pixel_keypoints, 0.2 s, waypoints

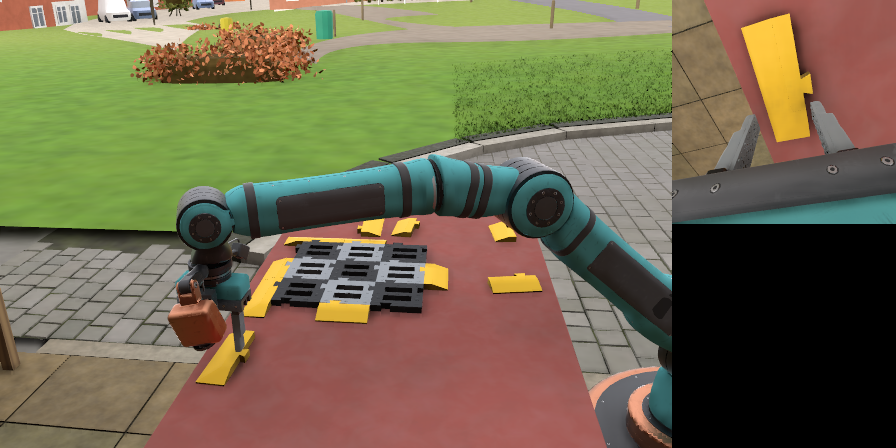R -196 198 1050, 4 93 37, 98 4 -21, 58. Base. Camera 1407, -4 -93 -37

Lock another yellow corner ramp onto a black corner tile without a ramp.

R373598486359690486403697486 B500500500
